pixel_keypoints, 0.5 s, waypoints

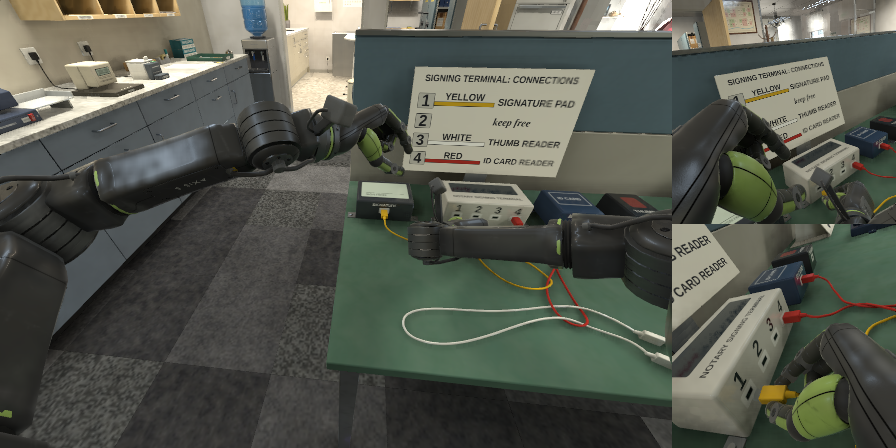R 309 0 660, 20 -10 97, 98 4 -20, 4, tips 14 33 124, 15 60 126, 7 45 63, -10 43 56, -22 42 51. L 109 -109 438, 73 46 51, -38 89 -26, 16, tips 15 -26 124, 15 -69 126, 6 -44 74, -10 -40 66, -22 -39 59. Base. Head 5 39. Camera 453, 0 -78 -63

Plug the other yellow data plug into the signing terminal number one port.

R637504506619496504626497506t501514496i502486495r500500500l500500500 L514327500561412502568390499t500501500i500500500m500501500r500500499l500500499 E500500
